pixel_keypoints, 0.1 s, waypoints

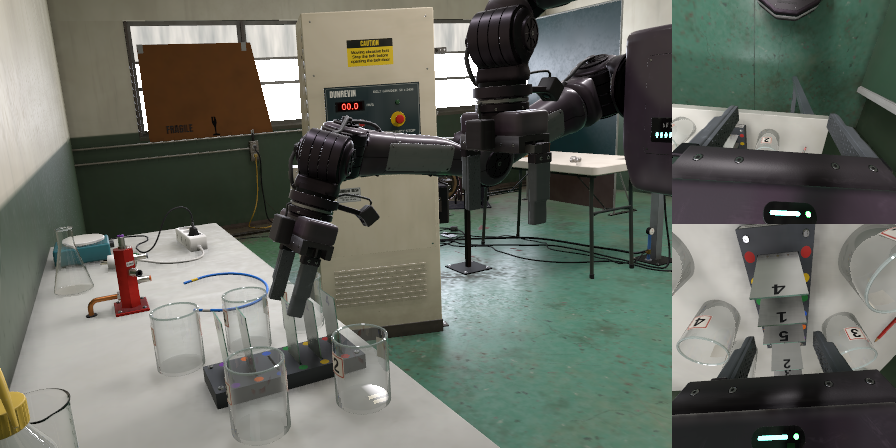R -70 106 770, -27 96 5, 41 16 -90, 70. L 214 -22 705, 7 97 21, 41 17 -90, 110. Camera 375, -7 -97 -21

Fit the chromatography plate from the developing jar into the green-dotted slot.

R472479498439589498460615498 L664332500701484500633463500
